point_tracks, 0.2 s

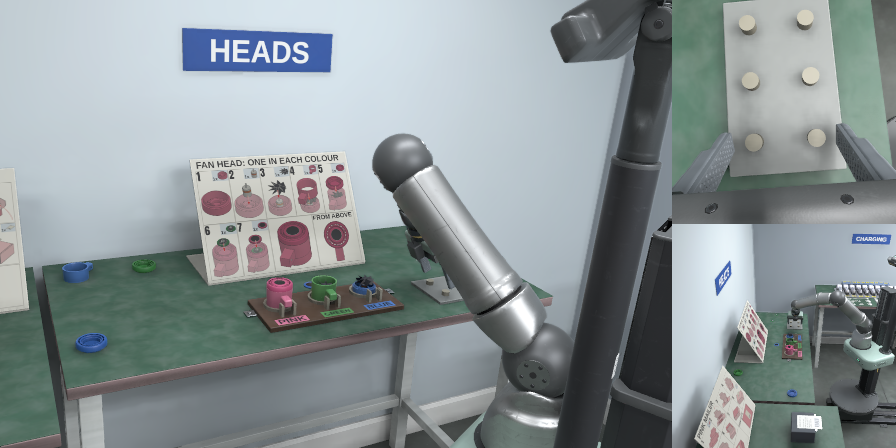R 242 120 1553, 33 81 48, 46 31 -83, 93. Base. Camera 644, 6 -94 -32
0: (423.8, 232.9, 1.495)
1: (423.8, 265.0, 1.600)
2: (451.9, 282.7, 1.506)
base: (0.000, 0.000, 0.000)

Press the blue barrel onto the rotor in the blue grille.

0: (423.0, 238.6, 1.499)
1: (423.1, 270.2, 1.604)
2: (451.0, 288.3, 1.510)
